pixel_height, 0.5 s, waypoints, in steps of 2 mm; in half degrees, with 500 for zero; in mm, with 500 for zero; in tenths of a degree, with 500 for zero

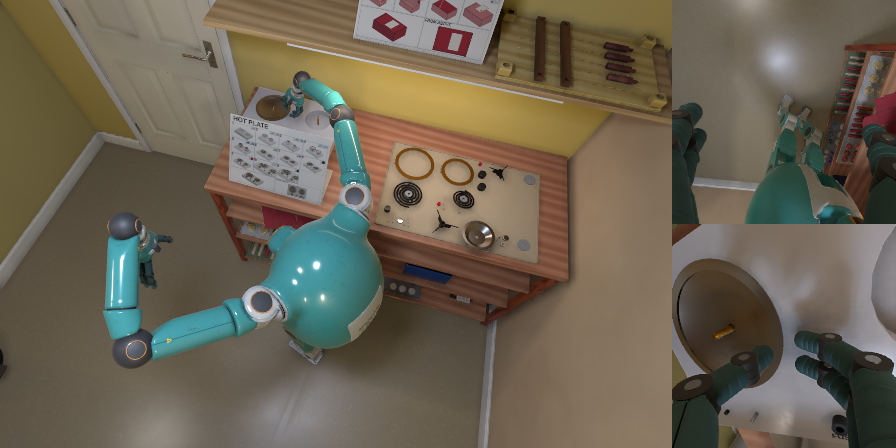R -166 1344 1286, -29 93 20, 79 36 -50, 17, tips 0 -17 145, 12 17 147, -12 17 146. L -497 1116 446, 0 100 0, 18 0 98, 126, tips 0 75 145, 12 -74 147, -12 -74 147. Base. Camera 2313, 3 89 46, 100 -3 0

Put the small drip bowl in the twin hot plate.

R289107492495500492499t500500500i500500500m500500500 L158261599
